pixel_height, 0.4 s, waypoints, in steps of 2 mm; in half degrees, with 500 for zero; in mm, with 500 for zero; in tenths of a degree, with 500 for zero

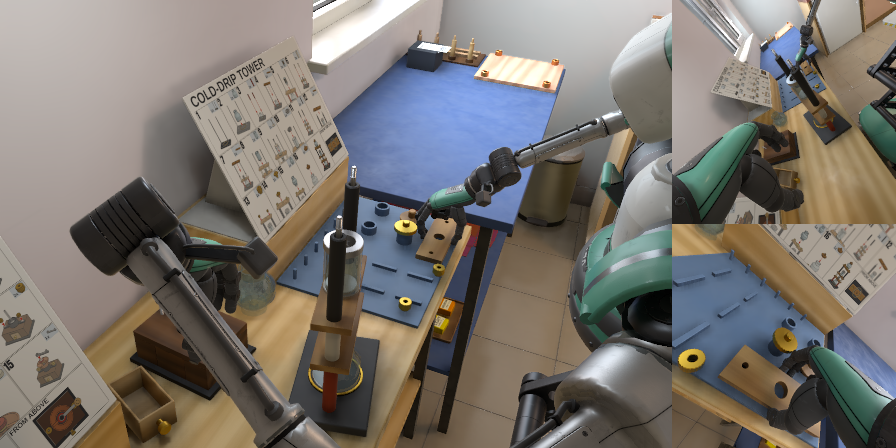R 267 762 1121, 0 100 1, -92 0 39, 52, tips 15 14 124, 24 81 125, 7 81 125, -10 40 63, -21 39 57. L -117 465 493, 0 100 0, -19 0 -98, 66, tips 15 -6 124, 24 -86 125, 6 -87 126, -10 -40 66, -21 -39 60. Base. Camera 1565, 2 55 83, 100 -4 0

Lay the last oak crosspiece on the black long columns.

R441228410500500500485t502523496i499488498m500488497r500500495l500500496 L209324550t500500500i500500500m500500500r500500500l500500500
